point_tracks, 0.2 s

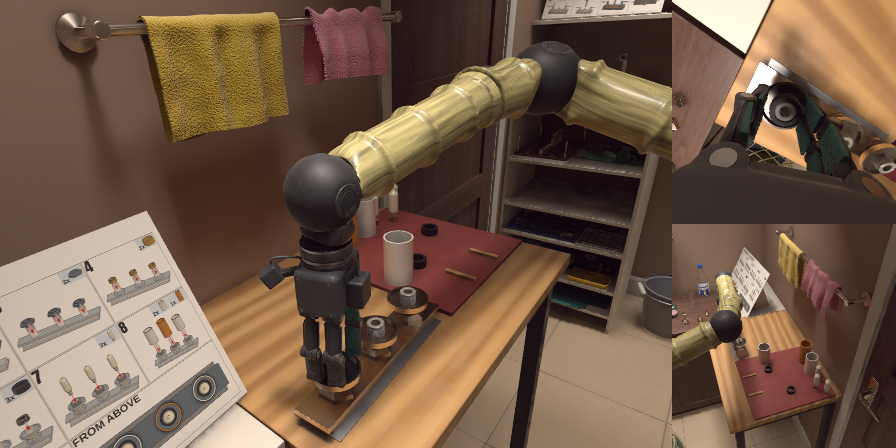R -2 175 581, 6 91 41, 38 -40 83, 48. Camera 1315, -6 -91 -41
0: (327.7, 277.3, 0.532)
1: (323.4, 372.3, 0.553)
2: (343.0, 339.0, 0.609)

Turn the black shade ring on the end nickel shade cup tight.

0: (326.9, 277.3, 0.532)
1: (331.9, 373.4, 0.551)
2: (335.1, 338.2, 0.612)
